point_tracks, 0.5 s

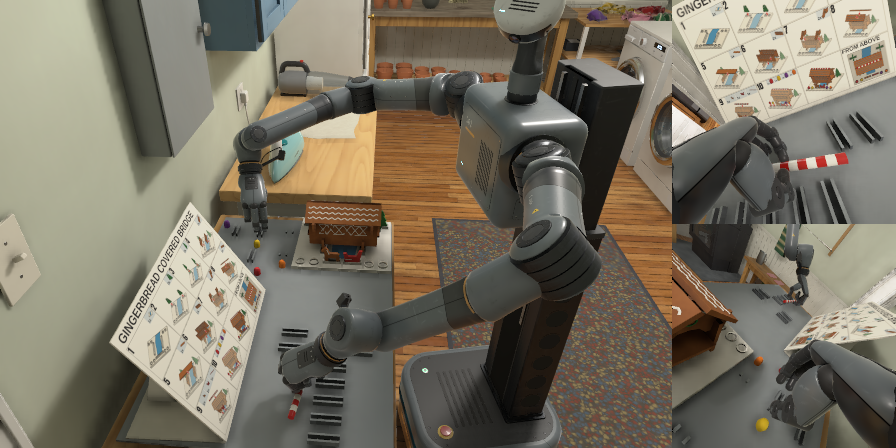R -205 -3 1353, 1 83 56, 12 55 -82, 24, tips 17 27 123, 25 67 125, 6 67 124, -13 40 67. L -64 312 1001, 6 65 76, 99 -15 5, 0, tips 17 -33 107, 25 -55 109, 6 -44 65, -13 -41 58. Base. Camera 1638, -1 -83 -56
0: (255.8, 183.8, 1.286)
1: (260.4, 217.6, 1.371)
2: (260.3, 226.3, 1.335)
3: (0.017, 0.027, 0.123)
4: (0.025, 0.067, 0.125)
5: (0.006, 0.067, 0.124)
6: (-0.013, 0.040, 0.067)
10: (296.5, 349.3, 0.911)
11: (308.3, 375.6, 1.002)
12: (298.5, 377.2, 1.001)
13: (0.017, -0.033, 0.107)
14: (0.025, -0.055, 0.109)
15: (0.006, -0.044, 0.065)
16: (-0.013, -0.041, 0.058)
base: (0.000, 0.000, 0.000)

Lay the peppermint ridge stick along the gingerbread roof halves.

0: (255.7, 183.8, 1.286)
1: (260.3, 217.6, 1.371)
2: (260.2, 226.3, 1.336)
5: (0.006, 0.068, 0.124)
10: (305.6, 289.7, 0.992)
11: (320.8, 321.8, 1.076)
12: (312.0, 320.8, 1.081)
13: (0.018, -0.039, 0.104)
14: (0.025, -0.049, 0.105)
15: (0.006, -0.045, 0.063)
